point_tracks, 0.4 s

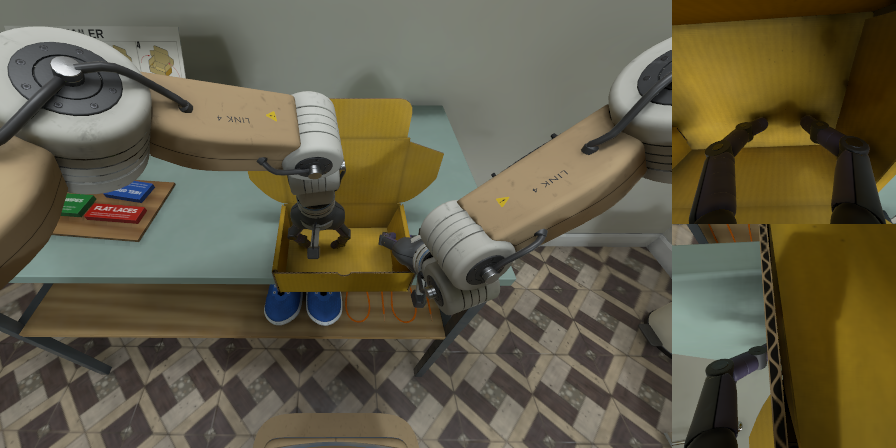R 128 27 600, -11 -19 98, -99 -9 -13, 11, tips 0 -14 142, 0 14 144. L -30 40 614, 1 49 87, -100 0 1, 37, tips 0 27 146, 0 -27 147. Base. Head 0 50. Camera 516, 0 -64 -77
0: (422.5, 253.6, 0.483)
1: (406.6, 237.1, 0.602)
2: (391.4, 235.7, 0.598)
3: (0.000, -0.014, 0.142)
4: (0.000, 0.014, 0.144)
10: (316.7, 211.9, 0.509)
11: (306.0, 242.5, 0.614)
12: (334.2, 242.6, 0.613)
13: (0.000, 0.027, 0.146)
14: (0.000, -0.027, 0.147)
base: (0.000, 0.000, 0.000)
head: (-0.002, 0.873)

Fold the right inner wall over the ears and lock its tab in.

0: (426.1, 253.8, 0.484)
1: (405.1, 237.3, 0.602)
2: (395.4, 236.1, 0.599)
3: (0.000, 0.009, 0.131)
4: (0.000, -0.026, 0.120)
10: (317.2, 215.5, 0.515)
11: (303.2, 245.4, 0.620)
12: (338.0, 245.6, 0.619)
13: (0.000, 0.031, 0.148)
14: (0.000, -0.036, 0.149)
